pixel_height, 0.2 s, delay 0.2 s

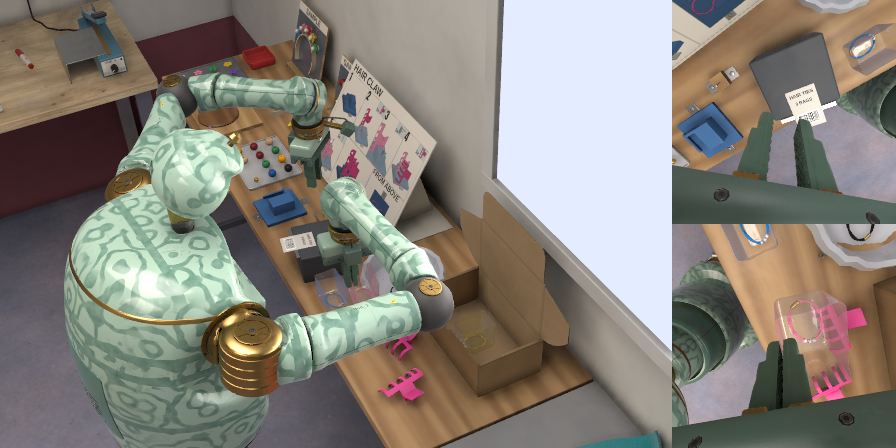R -70 1313 1398, 0 100 0, 96 0 27, 2. L -143 1248 1659, 0 100 0, -36 0 -93, 20. Base. Camera 1479, -5 64 77, 100 8 0

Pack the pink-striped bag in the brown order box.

R395270168500572500502 L313177231
